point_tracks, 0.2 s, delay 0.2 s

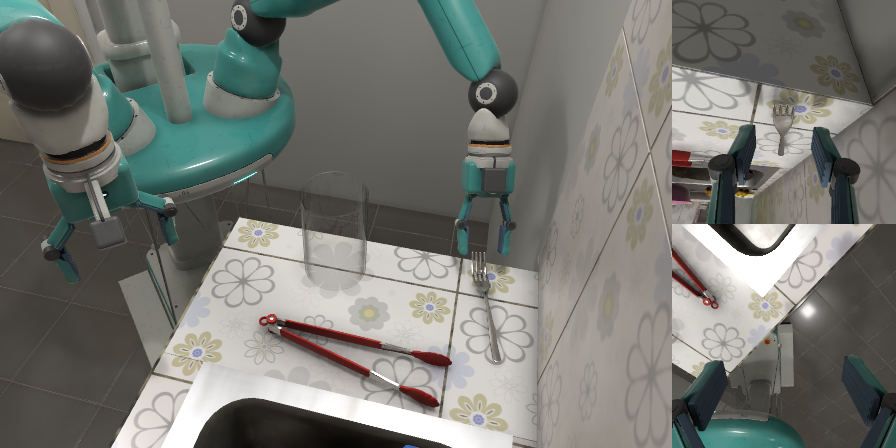R -236 36 617, 1 71 71, -86 36 -35, 96. L 233 34 875, 0 98 21, 100 1 -3, 50. Camera 694, -1 -71 -70
0: (87.6, 171.9, 0.532)
1: (173.1, 236.1, 0.637)
2: (68.8, 275.9, 0.596)
10: (487.2, 168.4, 0.850)
11: (504.9, 244.5, 0.874)
12: (460.0, 244.1, 0.876)

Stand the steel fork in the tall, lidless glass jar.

0: (87.4, 171.8, 0.532)
1: (173.0, 236.1, 0.637)
2: (68.7, 275.9, 0.596)
10: (485.8, 166.8, 0.857)
11: (503.2, 242.3, 0.882)
12: (458.7, 241.8, 0.884)
